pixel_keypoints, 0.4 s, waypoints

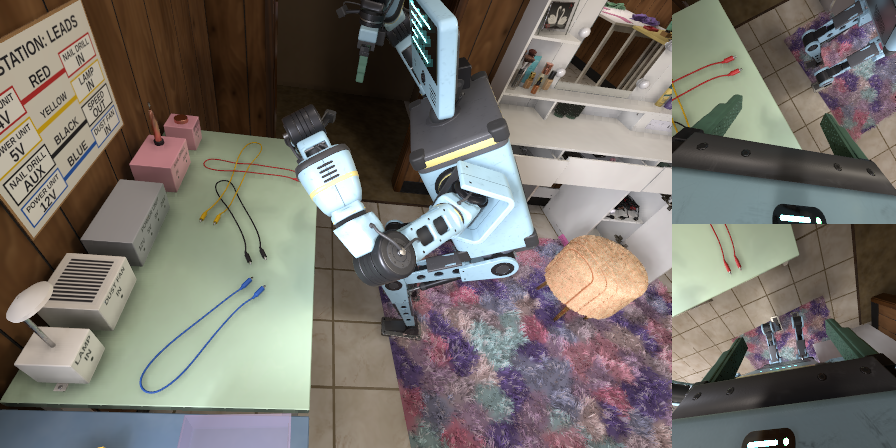R 76 -454 1008, -14 68 72, 14 -70 70, 110. L -34 -134 886, 14 29 95, 74 60 -30, 110. Base. Camera 729, 14 -68 -72

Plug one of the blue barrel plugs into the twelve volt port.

R533202500523282500527256500 L472383531501444514466407526 B500500500
